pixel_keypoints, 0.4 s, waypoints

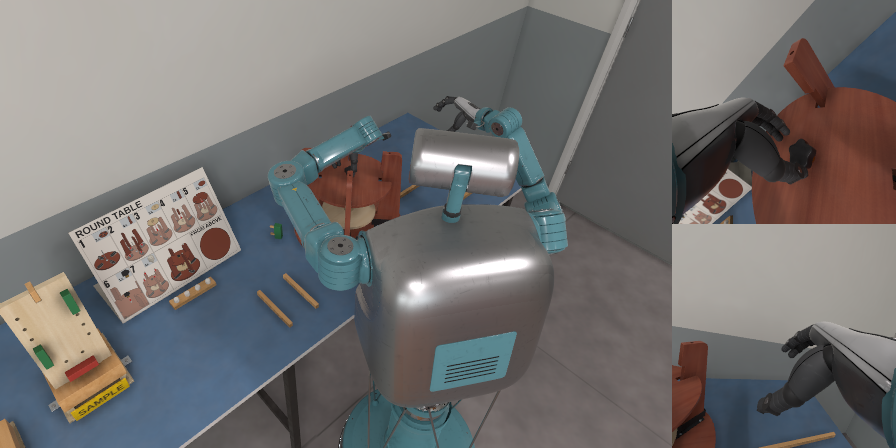R 327 -320 1538, -60 31 73, -13 -95 29, 81, tips 15 -2 124, 21 95 126, 4 94 125. L 25 -179 1575, -1 72 70, 66 53 -53, 52, tips 17 -9 125, 21 -76 125, 4 -77 125. Base. Camera 1216, 2 -72 -70

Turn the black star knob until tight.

R634317500607365501600326499t500500500i500500500m500500500 L502361512507415513495401509t495491499i500500500m500500500 B500500500
